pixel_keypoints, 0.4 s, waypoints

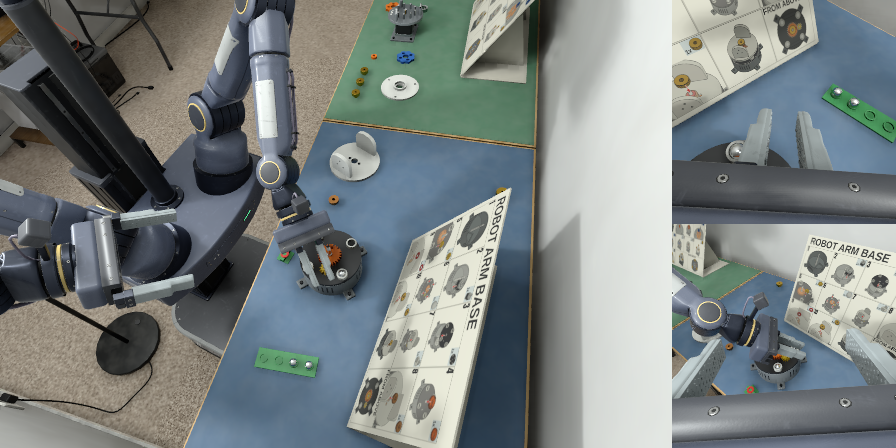R -229 34 562, 88 -17 44, 41 75 -52, 110. L -27 105 776, 38 92 4, -91 38 -15, 22. Base. Camera 813, -9 -54 -84

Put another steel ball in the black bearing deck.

R223671484336624463308768453 L423579480435672479458656480 B500500500
